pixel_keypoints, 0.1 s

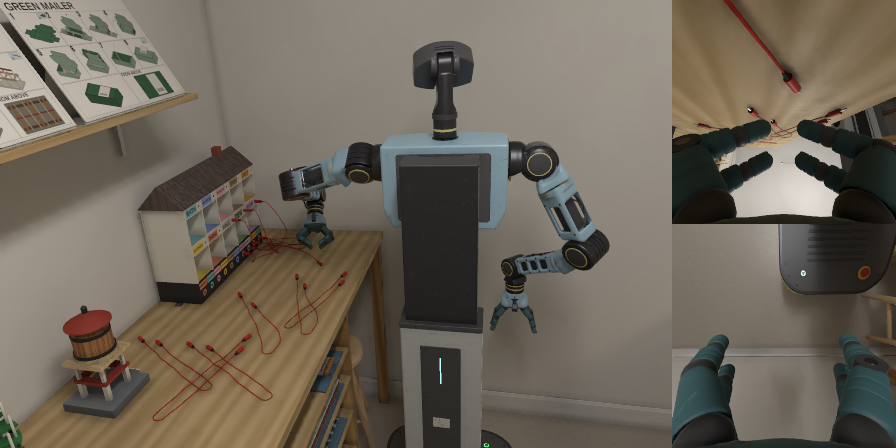R 595 340 1809, 9 93 36, -96 -2 28, 112, tips 19 -66 131, 19 66 131, -19 66 131, -19 -66 131. L -74 90 1919, 2 91 -41, 99 -6 -8, 21, tips 19 19 109, 19 -19 109, -19 -19 109, -19 19 109. Base. Camera 1681, -8 -93 -36

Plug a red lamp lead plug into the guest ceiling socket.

R676602500m500500500r500500500 L478494500485538501474539500t500500500i500500500m500500500r500500500 B500500500
